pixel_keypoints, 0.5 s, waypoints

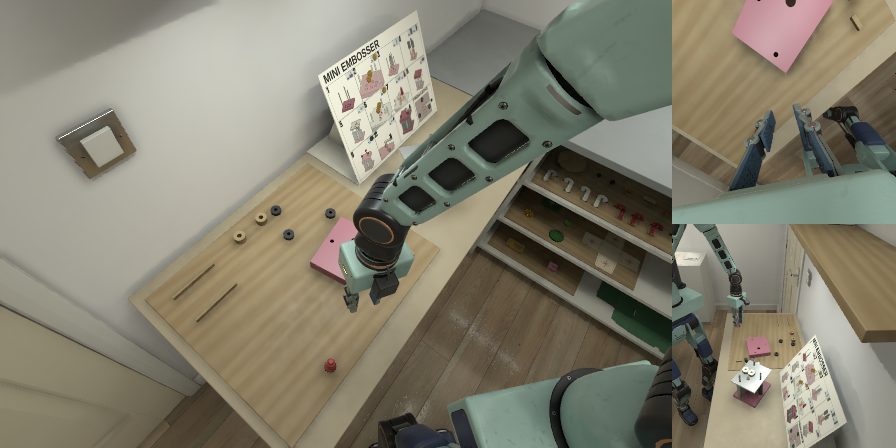R 52 138 656, -4 55 83, 94 -27 22, 34. Base. Camera 743, 4 -56 -83

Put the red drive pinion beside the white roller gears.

R497668447481704454507690454 B500500500
